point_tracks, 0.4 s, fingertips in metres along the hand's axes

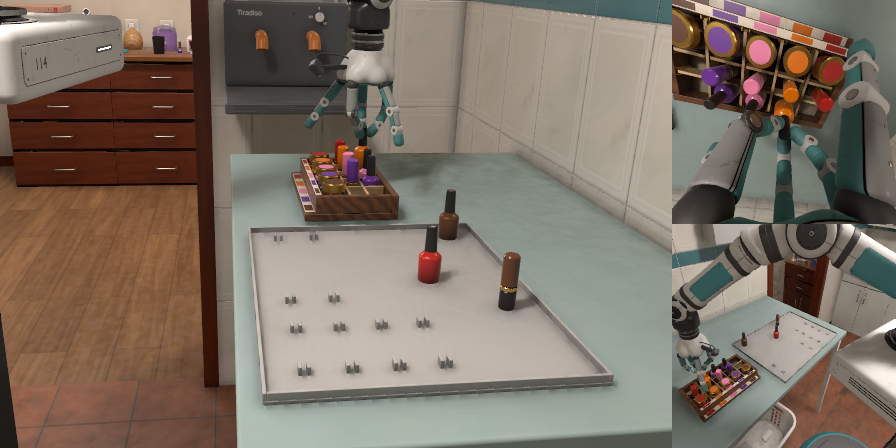R 52 -177 1351, -3 94 34, 53 -27 80, 10, tips 0 -13 146, 100 -33 140, 8 11 147, -8 11 146, -89 -29 145. Base. Camera 394, 3 -94 -33
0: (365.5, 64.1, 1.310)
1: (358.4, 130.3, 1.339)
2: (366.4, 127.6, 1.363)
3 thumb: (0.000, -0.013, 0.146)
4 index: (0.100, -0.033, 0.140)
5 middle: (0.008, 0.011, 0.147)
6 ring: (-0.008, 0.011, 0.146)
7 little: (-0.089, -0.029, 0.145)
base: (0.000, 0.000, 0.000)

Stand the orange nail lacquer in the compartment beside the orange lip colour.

0: (364.6, 80.6, 1.320)
1: (359.1, 145.5, 1.353)
2: (364.3, 143.5, 1.369)
3 thumb: (0.000, -0.003, 0.140)
5 middle: (0.002, 0.002, 0.141)
6 ring: (-0.002, 0.003, 0.141)
7 little: (-0.089, -0.029, 0.146)
